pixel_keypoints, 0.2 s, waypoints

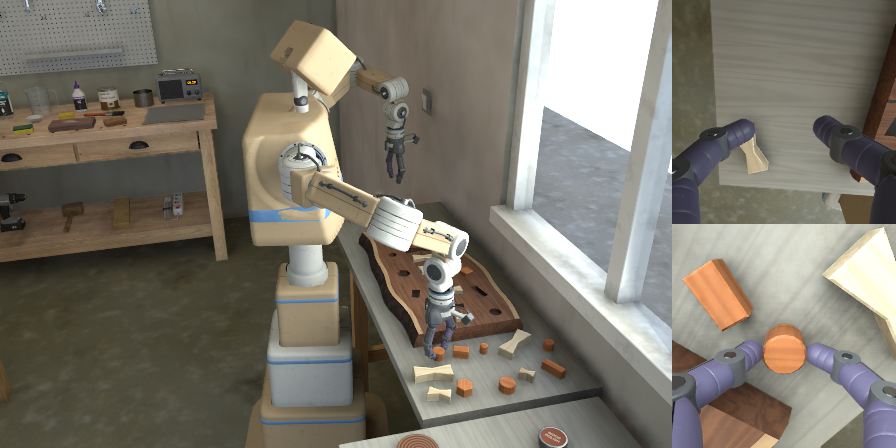R 252 308 1530, 4 89 45, -70 34 -63, 29, tips 0 -23 146, 0 23 147. L 205 -164 2160, 4 89 45, 34 41 -85, 40, tips 0 29 146, 0 -28 147. Base. Camera 996, -4 -89 -45

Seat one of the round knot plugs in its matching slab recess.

R603621498605678495597687502t500507498i500489496 L558379500562434498553423502t500500500i500500500 B500500500
